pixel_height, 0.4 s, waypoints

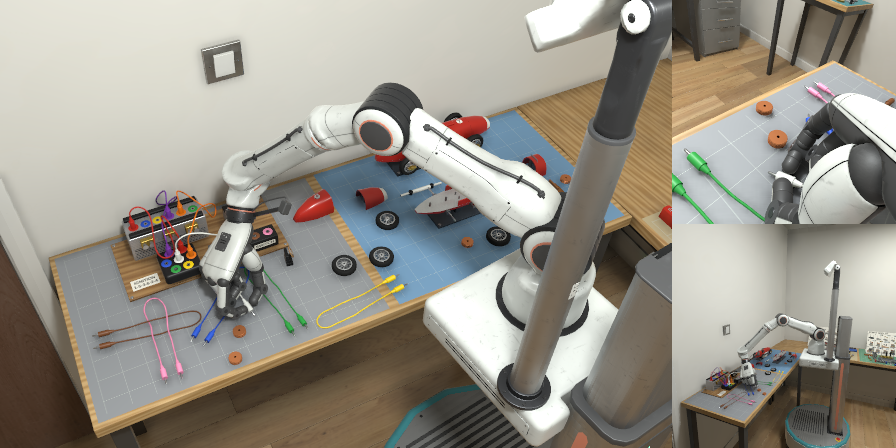R -194 1267 950, 29 93 -24, -64 0 -77, 0, tips 26 57 155, 25 89 156, 9 64 88, -14 61 79, -31 59 72. Base. Camera 1269, -1 73 69, 100 1 0

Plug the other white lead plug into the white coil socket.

R250307002500500501509t499488500i500500500m499498514r500496511l501498509 B500500500
